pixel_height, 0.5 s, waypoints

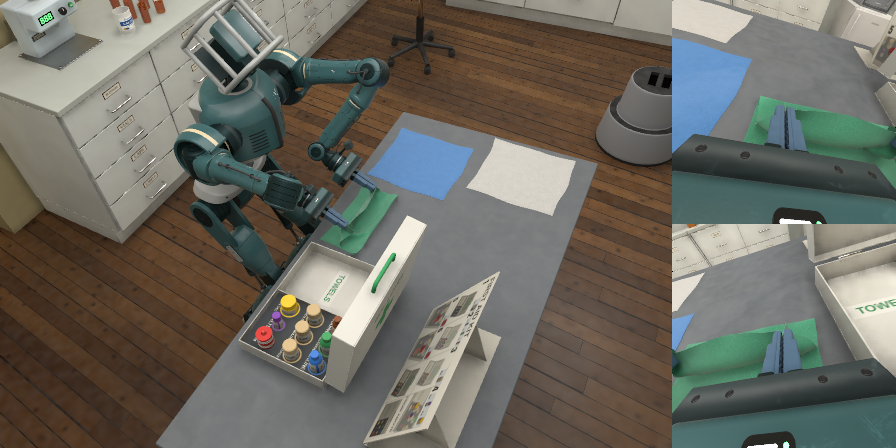R -74 1283 1161, 79 41 -45, -50 2 -87, 2. L 19 1281 1316, 79 41 -45, -49 0 -87, 2. Base. Camera 1343, -6 74 67, 100 8 0

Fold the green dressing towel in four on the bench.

R341224055500500500498 L369186057500500499498 B500500500
